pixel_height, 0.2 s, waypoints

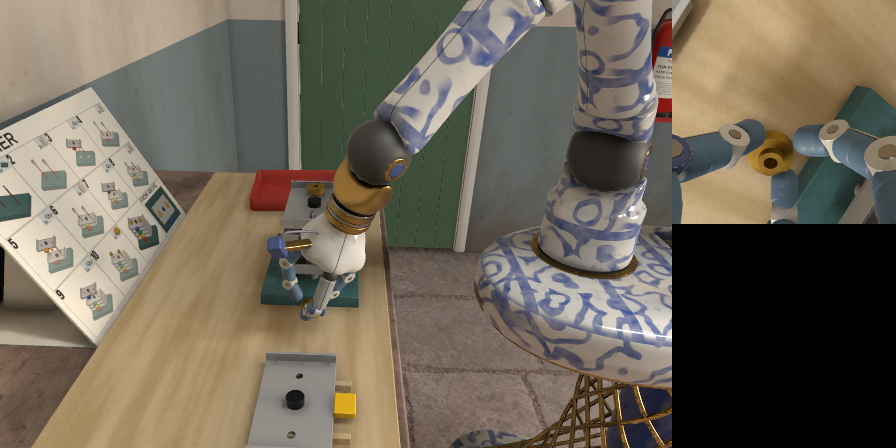R -33 428 611, -34 93 16, -5 -19 98, 25, tips 0 -22 146, 13 8 144, -22 13 147. Base. Camera 487, 1 45 89, 100 -2 0

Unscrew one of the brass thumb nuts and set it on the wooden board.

R307302053516500531486t500506498i500500500m507493497 B500500500
